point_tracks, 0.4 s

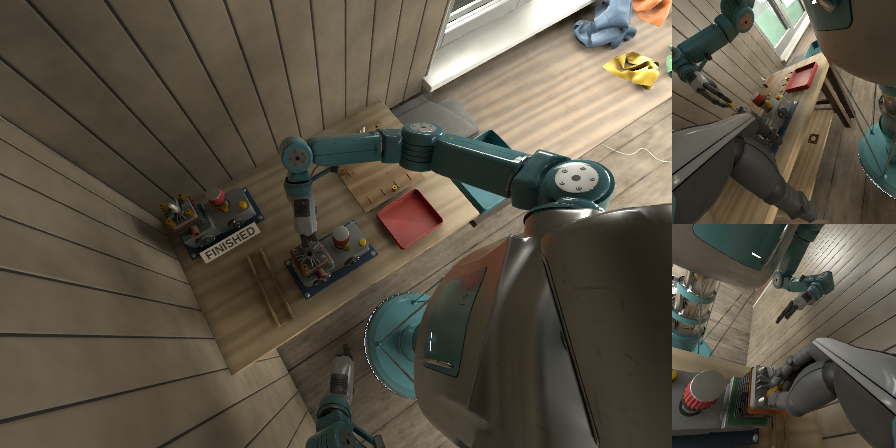R -64 27 806, 2 43 90, 3 90 -43, 6, tips 15 34 124, 24 54 125, 6 57 126. L 19 349 744, 3 35 94, -5 94 -35, 64, tips 15 7 124, 15 -100 125, 7 -44 75. Base. Camera 993, -3 -35 -94
0: (304.8, 212.1, 0.698)
1: (310.0, 228.9, 0.812)
2: (310.0, 238.2, 0.801)
3: (0.015, 0.034, 0.124)
4: (0.024, 0.054, 0.125)
5: (0.006, 0.057, 0.126)
10: (342.7, 376.2, 0.632)
11: (342.2, 390.6, 0.730)
12: (343.8, 351.5, 0.759)
13: (0.015, 0.007, 0.124)
14: (0.015, -0.100, 0.125)
15: (0.007, -0.044, 0.075)
base: (0.000, 0.000, 0.000)

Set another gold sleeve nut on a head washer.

0: (306.7, 213.3, 0.703)
1: (310.4, 230.5, 0.816)
2: (310.5, 237.7, 0.808)
3: (0.015, 0.045, 0.121)
4: (0.024, 0.051, 0.124)
5: (0.005, 0.049, 0.123)
10: (342.7, 376.1, 0.632)
11: (342.2, 390.7, 0.730)
12: (343.8, 351.4, 0.759)
14: (0.015, -0.101, 0.125)
